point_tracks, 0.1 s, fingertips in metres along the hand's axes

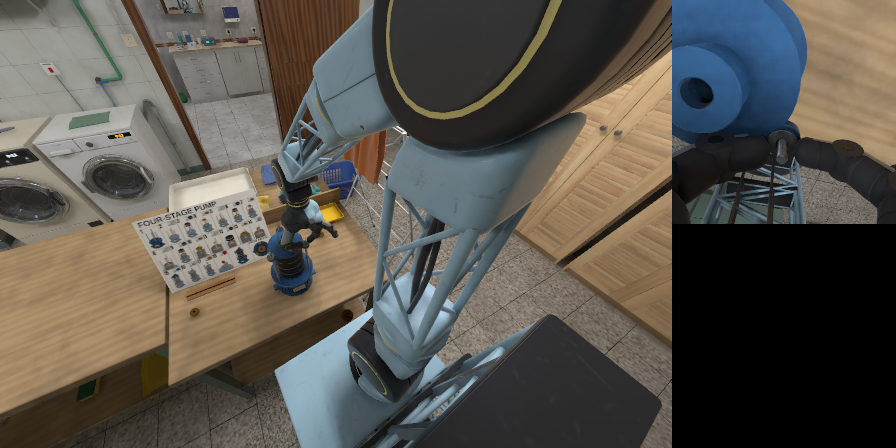R -100 64 737, 1 68 73, 77 -47 43, 17, tips 0 -23 158, 30 100 174, 0 18 160, -30 101 174. Base. Camera 1631, 0 -68 -73
0: (300.3, 216.8, 0.649)
1: (300.0, 245.4, 0.729)
2: (309.3, 239.7, 0.745)
3 thumb: (0.000, -0.023, 0.158)
4 index: (0.030, 0.100, 0.174)
5 middle: (0.000, 0.018, 0.160)
6 ring: (-0.030, 0.101, 0.174)
base: (0.000, 0.000, 0.000)

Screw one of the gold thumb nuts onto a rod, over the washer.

0: (300.3, 216.8, 0.650)
1: (298.8, 246.1, 0.727)
2: (310.3, 239.0, 0.747)
3 thumb: (0.000, -0.026, 0.158)
4 index: (0.030, 0.116, 0.164)
5 middle: (0.000, 0.023, 0.160)
6 ring: (-0.030, 0.116, 0.163)
